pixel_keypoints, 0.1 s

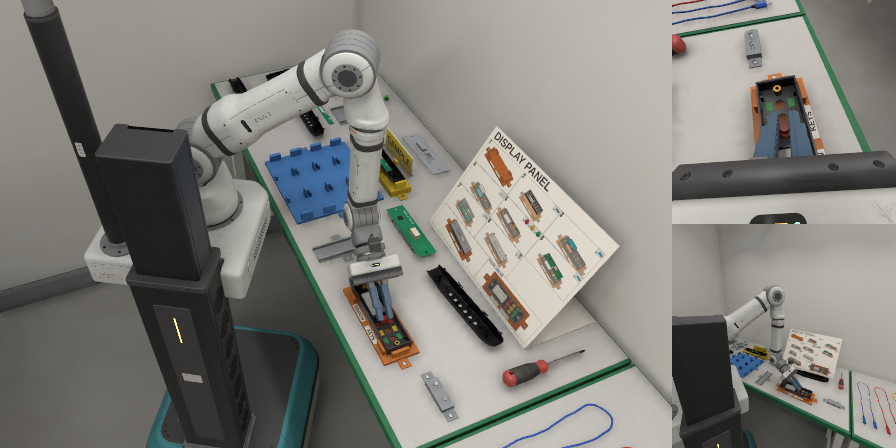R 105 195 1337, 22 97 -14, -96 19 -19, 11. Base. Camera 1127, 0 -71 -70

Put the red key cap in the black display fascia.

R535556504551634503542638504 B500500500
